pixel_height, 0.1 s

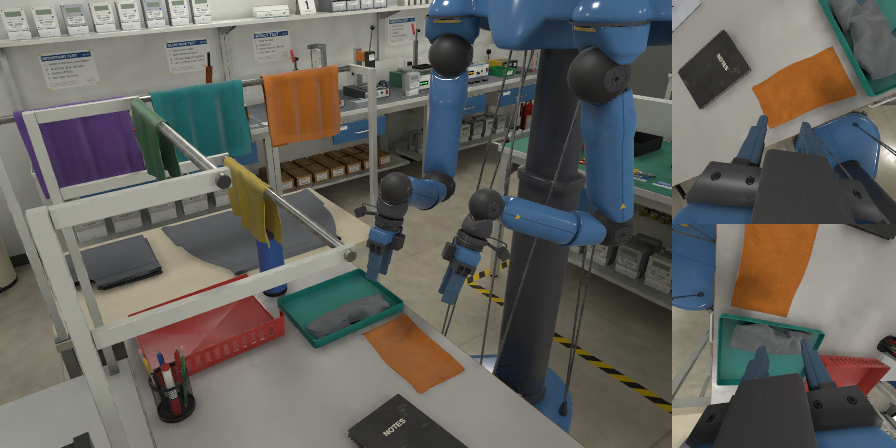R 70 659 1041, -22 97 -12, -50 -22 -84, 47. L 224 662 937, -38 90 -19, 8 24 97, 46. Base. Camera 834, -2 45 89, 100 5 0

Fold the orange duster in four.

R378281161503485496500 L442296159504491499500 B500500500
